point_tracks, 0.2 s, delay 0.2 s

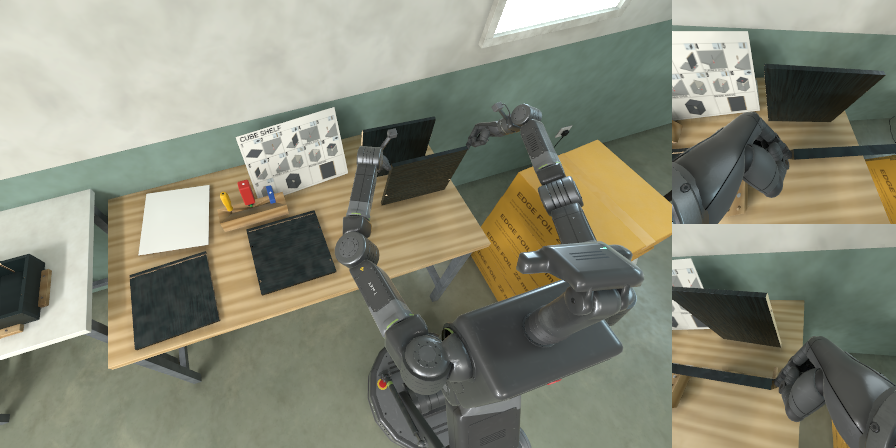R 492 -285 1320, -52 70 49, -14 -63 76, 0, tips 21 44 81, 19 41 121, 6 44 74, -10 41 66, -22 39 60. L 190 -200 1271, 64 35 68, 45 54 -71, 0, tips 21 -44 80, 17 -48 125, 6 -44 75, -10 -40 66, -22 -38 60. Base. Camera 2033, -2 -51 -86
0: (490.3, 119.7, 1.261)
1: (467.8, 148.0, 1.312)
2: (465.6, 145.5, 1.327)
3: (0.021, 0.044, 0.081)
4: (0.019, 0.041, 0.121)
5: (0.006, 0.044, 0.074)
6: (-0.010, 0.041, 0.066)
7: (-0.022, 0.039, 0.060)
10: (368.3, 151.4, 1.189)
11: (389.2, 168.8, 1.264)
12: (386.1, 166.4, 1.278)
13: (0.021, -0.044, 0.080)
14: (0.017, -0.048, 0.125)
15: (0.006, -0.044, 0.075)
16: (-0.010, -0.040, 0.066)
17: (-0.022, -0.038, 0.060)
base: (0.000, 0.000, 0.000)

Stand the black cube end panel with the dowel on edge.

0: (488.0, 120.9, 1.260)
1: (466.1, 149.7, 1.307)
2: (463.8, 147.3, 1.323)
4: (0.019, 0.042, 0.122)
6: (-0.010, 0.040, 0.067)
7: (-0.022, 0.039, 0.059)
10: (371.2, 152.2, 1.190)
11: (392.4, 170.2, 1.261)
12: (389.4, 168.0, 1.276)
13: (0.021, -0.045, 0.080)
14: (0.017, -0.050, 0.125)
15: (0.006, -0.043, 0.075)
